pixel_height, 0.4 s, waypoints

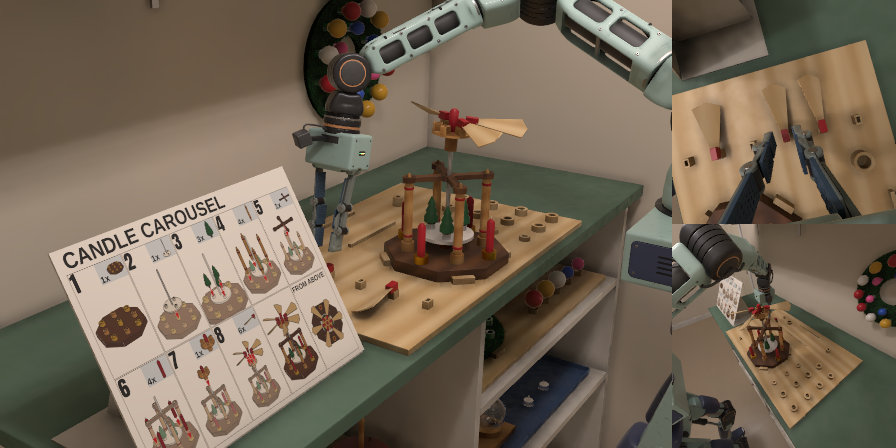R -17 556 1432, -14 97 -18, -81 0 59, 28. Base. Camera 649, 0 35 94, 100 0 0

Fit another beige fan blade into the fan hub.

R326252063500501500500 B500500500
